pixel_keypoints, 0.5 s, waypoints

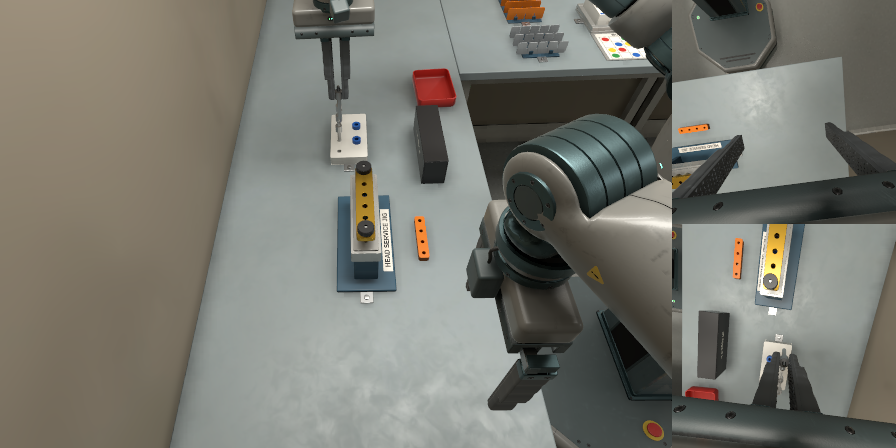R 5 -250 835, 5 61 79, -100 2 5, 13. L 172 127 499, 6 60 79, -1 80 -61, 128. Base. Camera 729, -5 -61 -79

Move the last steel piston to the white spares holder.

R497274643505348628496348628 L679588501665769500639581501 B500500500
